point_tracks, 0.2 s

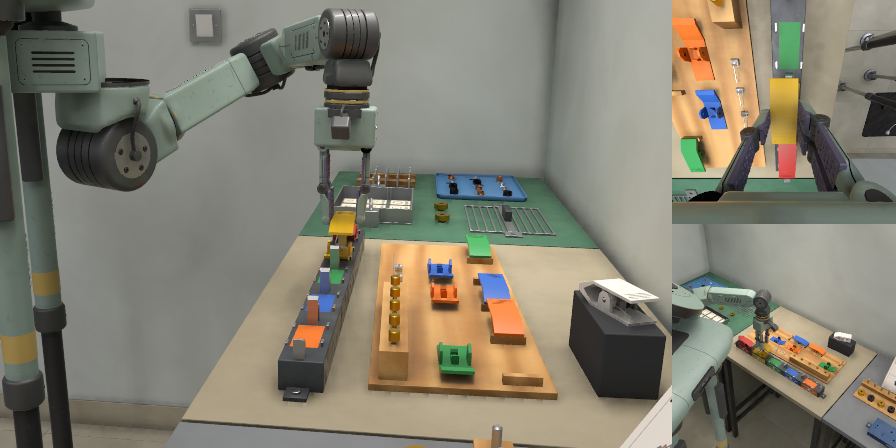R 12 -21 1062, -2 97 24, -99 -5 11, 33. Base. Camera 350, 1 -97 -25
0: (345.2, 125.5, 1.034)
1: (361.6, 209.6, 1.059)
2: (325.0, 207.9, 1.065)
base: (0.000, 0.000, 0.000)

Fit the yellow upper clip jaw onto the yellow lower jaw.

0: (341.3, 131.3, 1.046)
1: (345.8, 213.7, 1.074)
2: (332.2, 213.0, 1.076)
